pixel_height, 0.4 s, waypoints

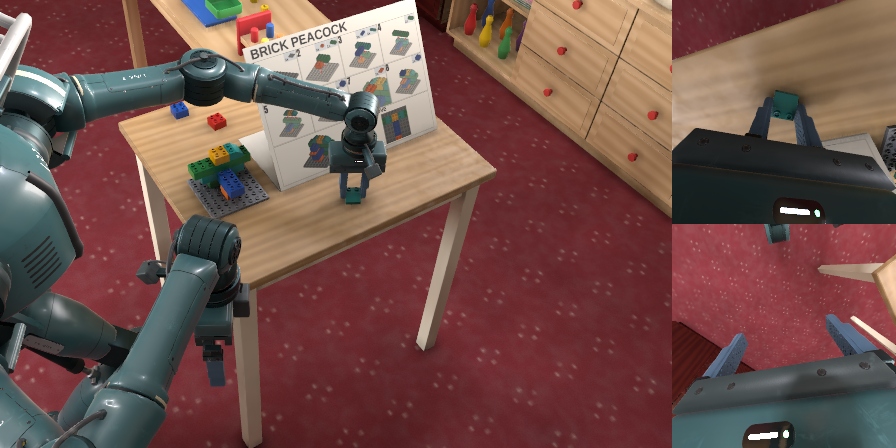R -114 864 564, 0 100 0, -6 0 100, 110. L 96 1056 1066, -1 100 0, -100 -1 -8, 31. Base. Camera 1077, 4 74 68, 100 -6 0

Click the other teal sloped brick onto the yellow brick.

R219340213 L350179080500520500470 B500500500
